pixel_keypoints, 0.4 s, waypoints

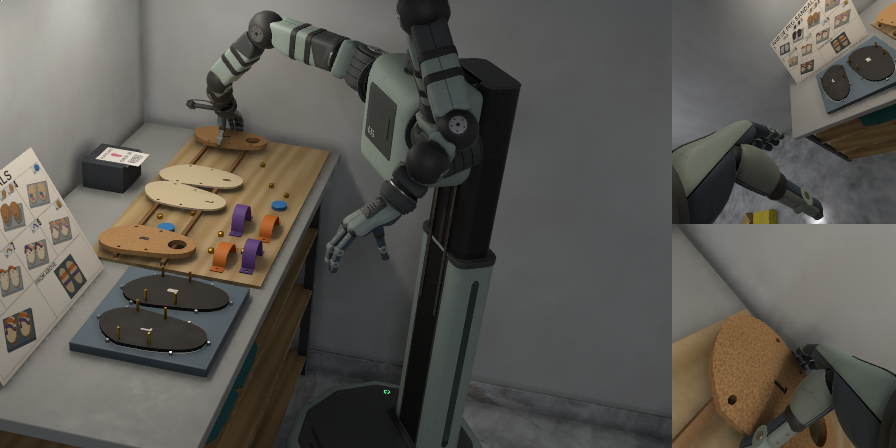R -313 -246 2529, -7 88 46, 24 -44 87, 81, tips 14 -21 98, 17 100 97, 3 98 101, -11 97 98. L 37 57 1481, -9 87 49, 94 -9 33, 81, tips 13 10 103, 18 -89 104, 3 -90 105, -11 -90 102. Base. Camera 1051, 9 -87 -48

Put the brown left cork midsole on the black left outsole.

R390302492384370492396352492t499513505i500491504m500492502r500496501 L528455500548545500493554500 B500500500
